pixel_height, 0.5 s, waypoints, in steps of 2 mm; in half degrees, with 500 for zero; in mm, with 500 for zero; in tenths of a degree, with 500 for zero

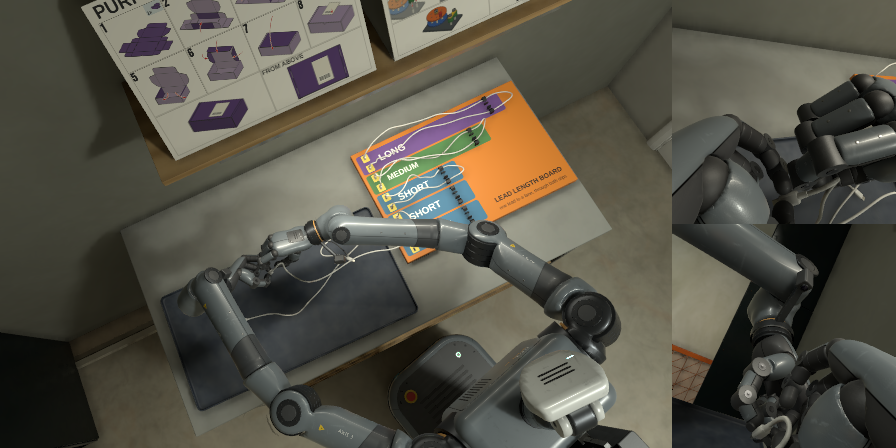R -244 1345 292, -58 72 -38, -76 -65 -8, 9, tips 17 29 107, 26 64 108, 6 44 74, -13 40 66. L -245 1365 276, 85 51 -7, 24 -50 -83, 0, tips 18 -34 107, 25 -55 109, 6 -45 63, -14 -43 56. Base. Camera 1508, -5 96 29, 100 5 0

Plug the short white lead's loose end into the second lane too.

R270268081500500500504t500498501i500501501m500500500r500500501 L270273072500500500501t502495497i500504498m500500500r500500500 B500500500
